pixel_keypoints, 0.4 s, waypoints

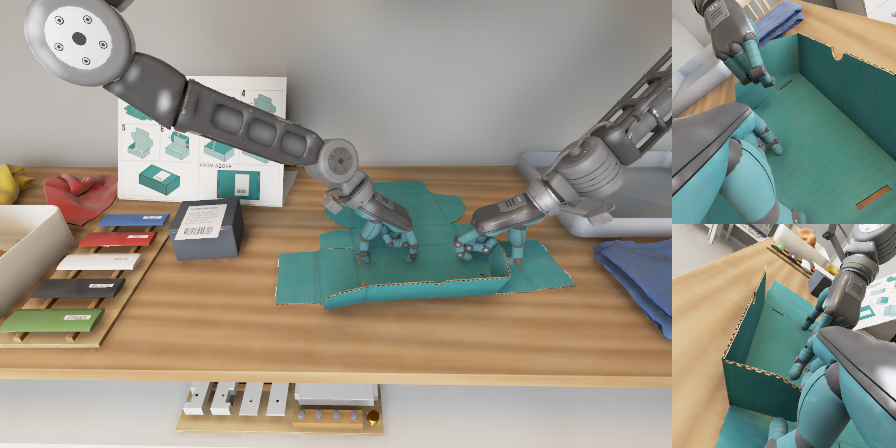R 263 71 679, -8 83 56, -99 -14 7, 29, tips 16 17 107, 16 78 108, 6 43 74, -10 40 66. L 98 65 721, 1 84 55, -100 2 -1, 42, tips 12 -8 124, 15 -88 124, 6 -44 75, -10 -40 66. Base. Camera 471, -1 -83 -55

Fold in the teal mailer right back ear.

R678448549664534547643532534t501500500m500499500r500500500 L552481512527560511565560512t498508499i502495500m500500500r501500500 B500500500
